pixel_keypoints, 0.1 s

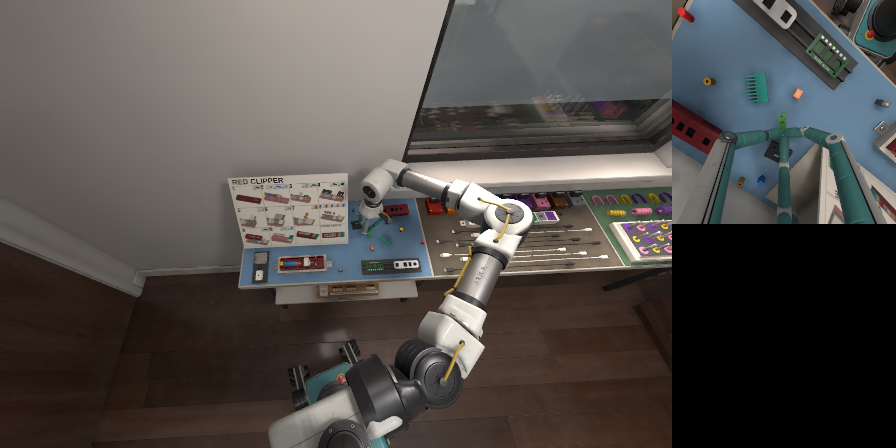R 122 24 1085, 0 49 87, -98 18 -10, 0, tips 0 -8 200, 5 3 200, -5 3 199. Base. Head -22 60. Camera 1010, 0 -49 -87

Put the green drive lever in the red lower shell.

R534484473531507476529509475t500505499i495497498m504495498 B500500500
